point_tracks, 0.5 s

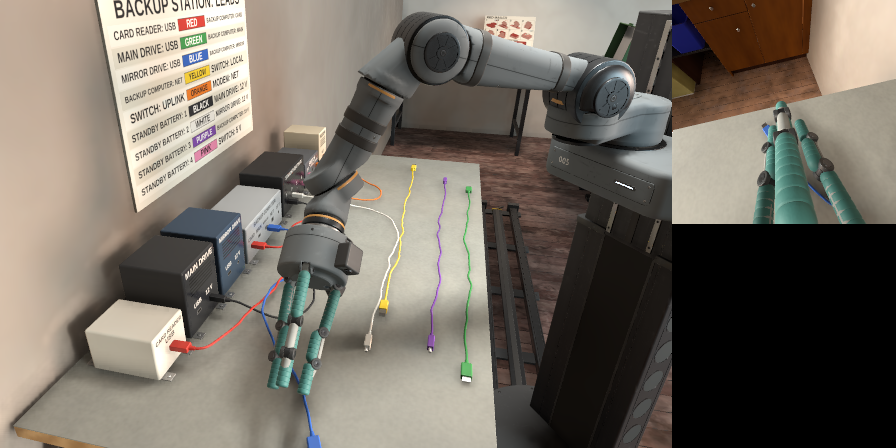R -61 197 629, -19 88 -43, -90 -33 -27, 31. Base. Camera 552, 1 -89 -45
0: (307.5, 289.4, 0.680)
1: (305.6, 382.9, 0.636)
2: (268.2, 373.1, 0.622)
base: (0.000, 0.000, 0.000)

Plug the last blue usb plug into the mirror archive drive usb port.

0: (304.8, 309.6, 0.668)
1: (325.3, 403.3, 0.637)
2: (290.6, 404.8, 0.610)
base: (0.000, 0.000, -0.001)
